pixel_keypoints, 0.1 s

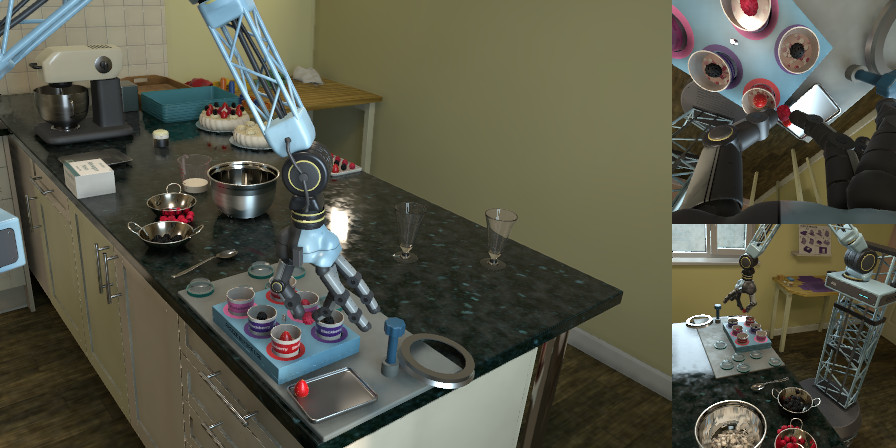R -52 161 1195, -1 92 39, 96 12 -25, 15, tips 0 -20 176, 30 119 161, 0 18 178, -30 116 164. Camera 782, 5 -91 -41

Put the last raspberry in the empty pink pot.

R450517528444601525458604530t500501499i500499502m500498499r500504496
